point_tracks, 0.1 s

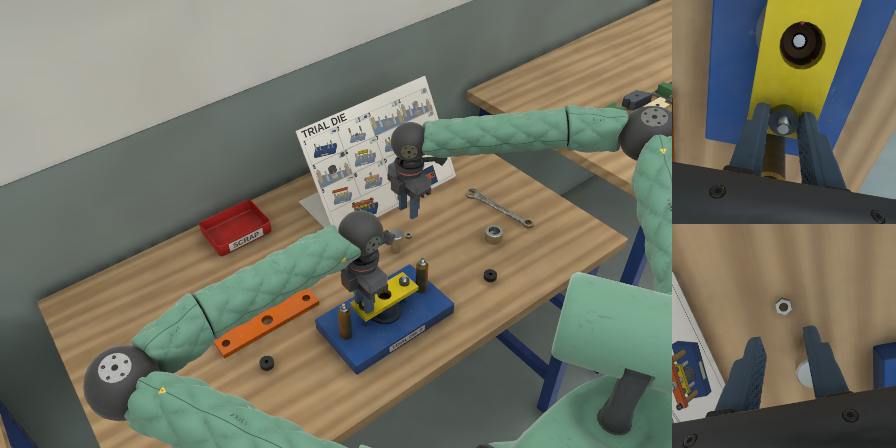R 182 -37 1569, 6 73 68, 57 53 -62, 32. L 61 170 1345, 6 73 68, 57 53 -63, 24. Base. Camera 1147, -7 -73 -68
0: (408.2, 170.7, 1.487)
1: (400.7, 203.0, 1.585)
2: (414.0, 213.7, 1.552)
10: (361.4, 263.4, 1.263)
11: (369.5, 307.9, 1.331)
12: (357.2, 295.4, 1.359)
base: (0.000, 0.000, 0.000)

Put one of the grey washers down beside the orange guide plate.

0: (408.2, 170.8, 1.487)
1: (400.8, 203.0, 1.585)
2: (414.0, 213.7, 1.552)
10: (361.4, 263.4, 1.263)
11: (366.0, 304.4, 1.339)
12: (360.5, 298.8, 1.351)
